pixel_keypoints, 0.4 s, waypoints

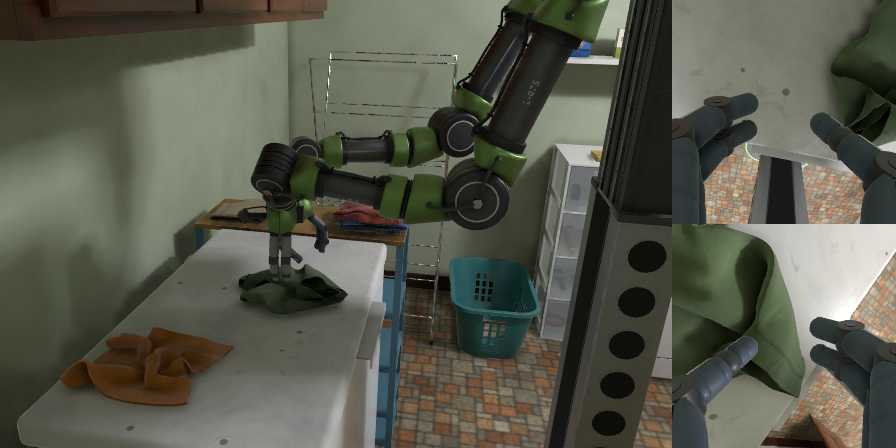R -64 63 1333, 29 83 49, 84 -46 29, 40, tips 0 -29 146, 12 28 146, -12 27 146. L -106 89 1141, -1 93 36, 3 -36 93, 40, tips 0 29 145, 12 -28 147, -12 -28 147. Base. Camera 1496, 2 -93 -36

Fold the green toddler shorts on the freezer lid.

R455510516460581515483560516t500500500i500500500m500500500 L446481500449554502445575497t500501501i500500500m500500500 B500500500
